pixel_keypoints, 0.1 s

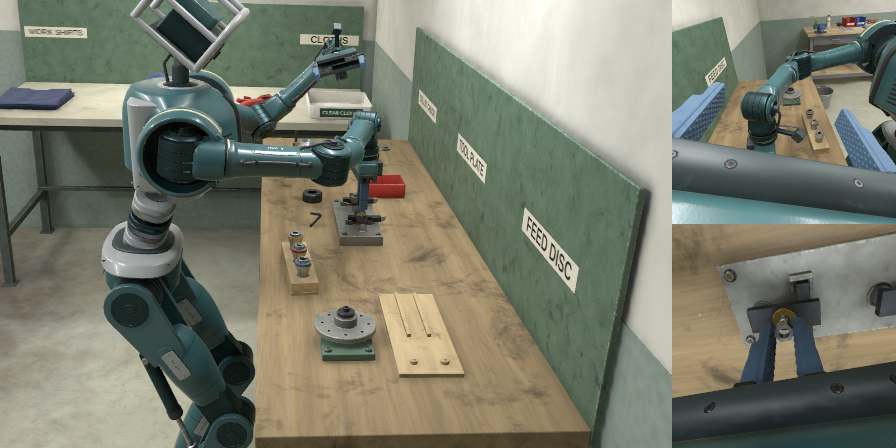R 68 -53 1968, -3 93 36, -15 -36 92, 18. L 11 -399 2003, 6 43 -90, -97 24 5, 110. Base. Camera 758, 4 -93 -36

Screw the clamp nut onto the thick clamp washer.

R526404501526474503524468499 L501255500 B500500500
